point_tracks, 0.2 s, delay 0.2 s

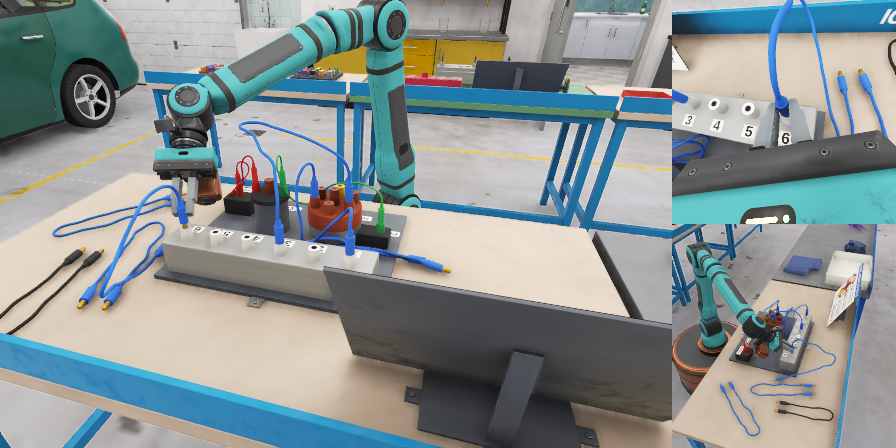R -289 -28 757, 5 94 -34, -100 3 -6, 14. Base. Camera 485, 0 -87 -50
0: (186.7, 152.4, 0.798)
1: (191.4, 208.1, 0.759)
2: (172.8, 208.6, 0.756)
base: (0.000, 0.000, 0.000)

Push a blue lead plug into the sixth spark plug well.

0: (188.6, 164.5, 0.807)
1: (190.2, 221.0, 0.771)
2: (179.4, 221.3, 0.769)
